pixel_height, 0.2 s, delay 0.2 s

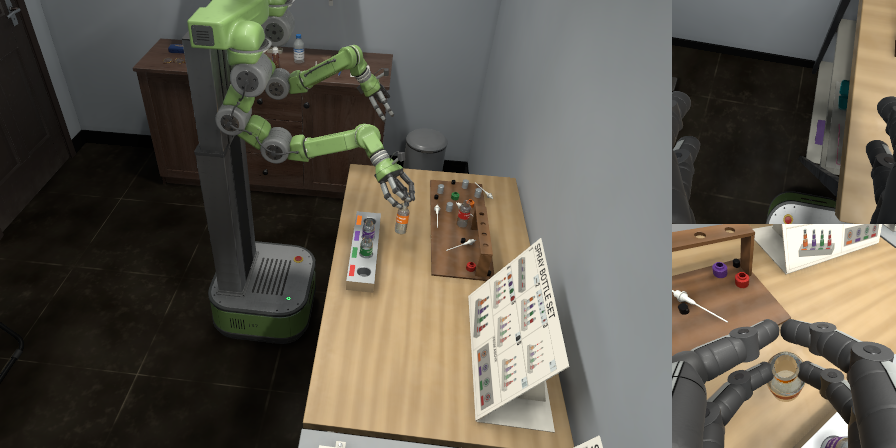R 246 1076 1388, 51 53 -68, -68 -24 -70, 0, tips 18 -10 144, 18 6 143, -18 17 147, -18 -15 147. L 217 1049 1962, 58 81 2, 3 0 -100, 126, tips 18 74 147, 18 -74 147, -18 -74 147, -18 74 147. Base. Camera 1254, 1 65 76, 100 -2 0

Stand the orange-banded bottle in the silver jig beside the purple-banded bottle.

R378192173525501496499t500504498i500495498m500483494r500516494 L384106204500500500500t500500500i500500500m500500500r500500500 B500500500
